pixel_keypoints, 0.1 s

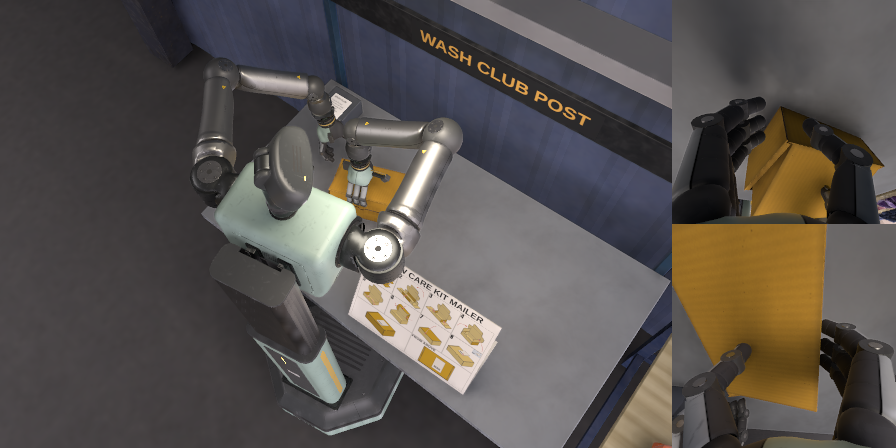R 88 -112 1998, 10 48 87, -36 83 -41, 78, tips 0 -48 145, 23 47 147, 0 47 147, -23 48 147. L 12 -250 2117, 27 56 78, 96 -21 -18, 43, tips 0 31 145, 23 -29 147, 0 -29 147, -23 -30 147. Base. Camera 1864, -11 -44 -89

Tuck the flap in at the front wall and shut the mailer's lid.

R526411506530435503521463499t500497501i500502500m500502500r500501500 L487350499505379500492389497t500500500i500500500m500500500r500500500 B500500500
